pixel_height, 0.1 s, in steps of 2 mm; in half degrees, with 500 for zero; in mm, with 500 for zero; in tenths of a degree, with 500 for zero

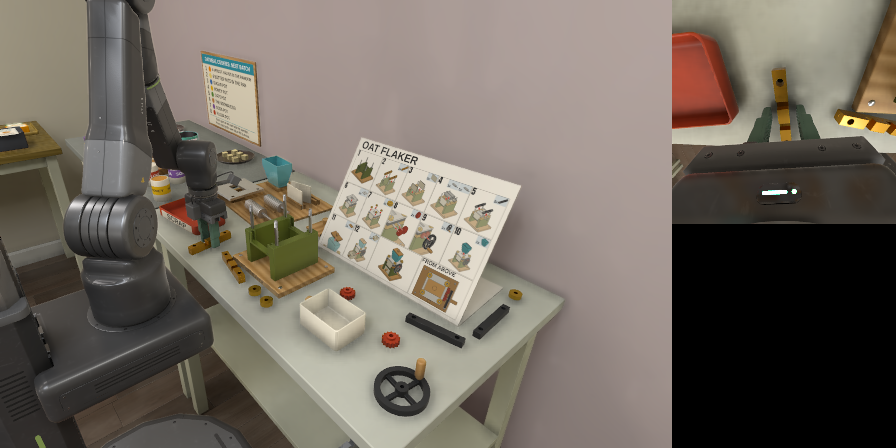R -313 553 945, 0 100 0, 76 0 -65, 34. Base. Camera 1431, 1 47 88, 100 -2 0

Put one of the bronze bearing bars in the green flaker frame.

R210240437500500500500 B500500500
